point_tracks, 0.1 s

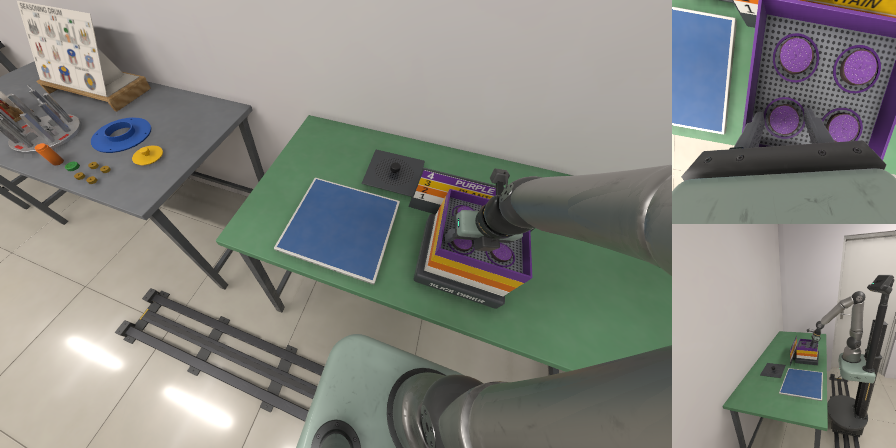R 296 34 603, 3 30 95, 99 9 -6, 57. Base. Camera 687, 0 -56 -83
0: (491.2, 222.2, 0.489)
1: (446.0, 236.2, 0.605)
2: (480.1, 239.2, 0.601)
base: (0.000, 0.000, 0.000)

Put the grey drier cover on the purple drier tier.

0: (495.3, 214.1, 0.475)
1: (448.2, 230.0, 0.591)
2: (483.2, 233.0, 0.587)
